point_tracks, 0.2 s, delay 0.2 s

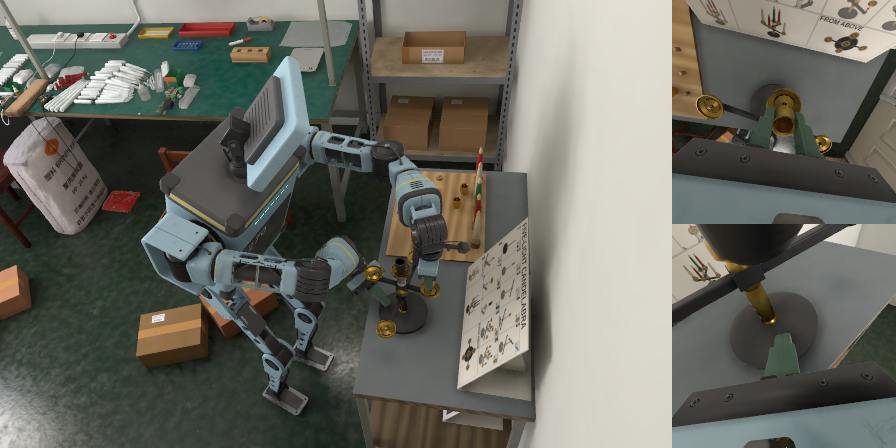R 153 240 1681, 64 76 -6, -72 58 -39, 0. L 257 154 1496, 12 67 73, -25 74 -63, 27. Base. Camera 1445, -12 -67 -73
0: (359.6, 271.1, 1.688)
1: (387.1, 298.9, 1.684)
2: (382.6, 303.0, 1.677)
10: (429.2, 251.5, 1.407)
11: (427.7, 286.0, 1.481)
12: (430.1, 272.3, 1.510)
base: (0.000, 0.000, 0.000)

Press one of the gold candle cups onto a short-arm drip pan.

0: (360.7, 274.1, 1.693)
1: (387.5, 302.2, 1.693)
2: (383.1, 306.2, 1.685)
10: (431.0, 252.6, 1.408)
11: (429.6, 285.3, 1.485)
12: (431.4, 275.0, 1.507)
